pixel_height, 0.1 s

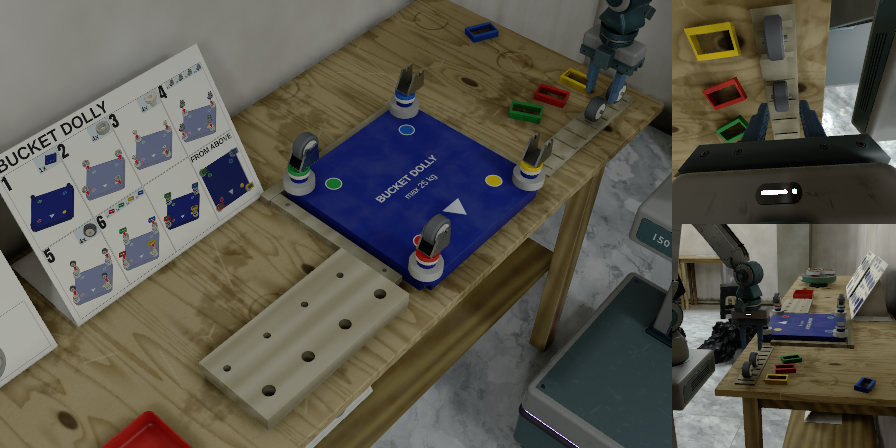R 531 1120 1442, 0 100 -1, 73 -1 -68, 40. Base. Camera 1200, 1 72 69, 100 -1 0

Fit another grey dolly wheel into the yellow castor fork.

R598096060501499500500 B500500500
